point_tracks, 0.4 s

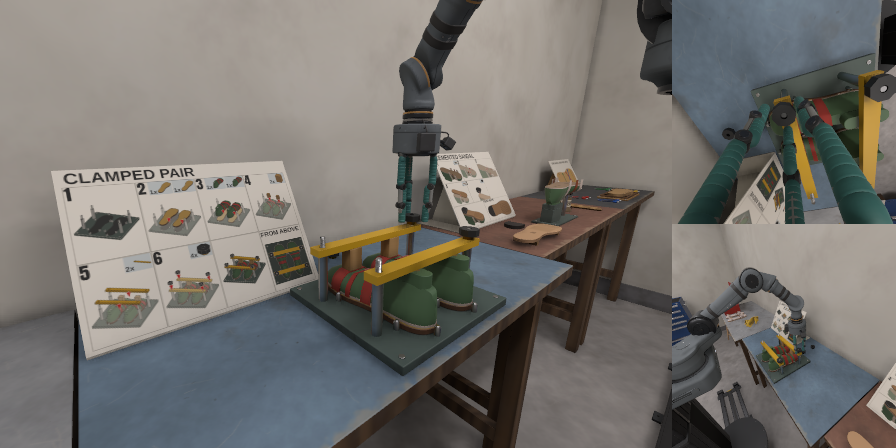R 174 -22 721, 0 97 26, 90 11 -41, 46. Base. Camera 311, 0 -97 -26
0: (413.8, 160.7, 0.690)
1: (396.3, 212.1, 0.735)
2: (424.9, 214.9, 0.707)
base: (0.000, 0.000, 0.000)

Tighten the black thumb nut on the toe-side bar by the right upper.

0: (413.8, 160.6, 0.690)
1: (400.1, 212.4, 0.731)
2: (420.9, 214.5, 0.711)
